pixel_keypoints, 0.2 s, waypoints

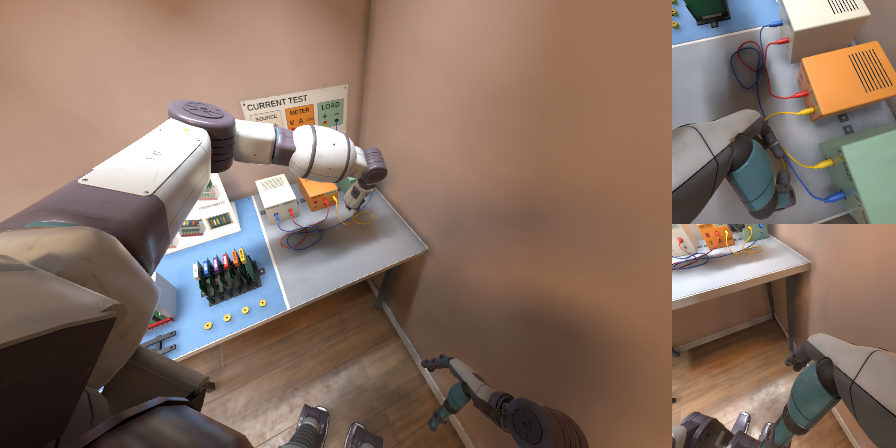R 255 446 599, -54 68 50, 25 -44 86, 119, tips 21 -14 152, 30 130 154, 6 130 154. L 111 -104 926, 41 3 91, 66 -71 -27, 10, tips 24 -37 133, 26 -80 135, 9 -54 92. Base. Head 19 49. Camera 723, 0 -65 -76

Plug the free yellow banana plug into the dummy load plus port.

R631725500t500500500i500500500m500500500 L518457431529462441526467437t500500500i500500500m500500500 B500500500
